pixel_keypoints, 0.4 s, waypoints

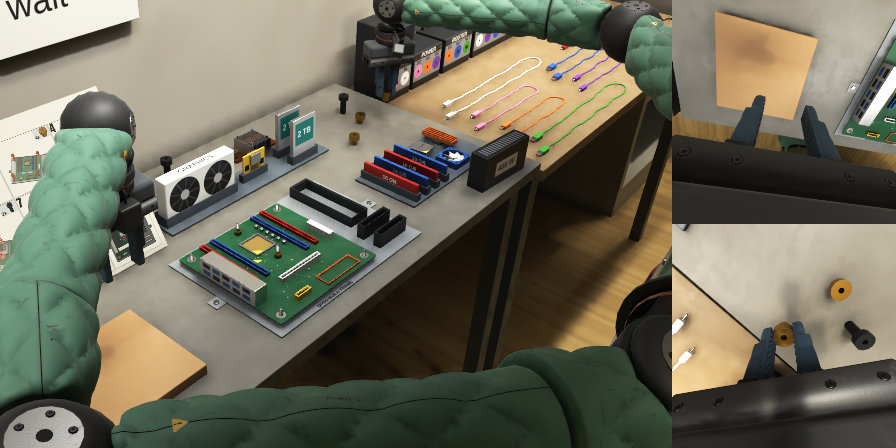R 117 -313 1787, -4 82 57, -93 18 -32, 21. L -293 54 1039, -3 82 57, 65 -42 64, 42. Camera 823, 3 -82 -57

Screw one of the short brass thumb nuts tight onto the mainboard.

R540226417540304420533307421 L274448499
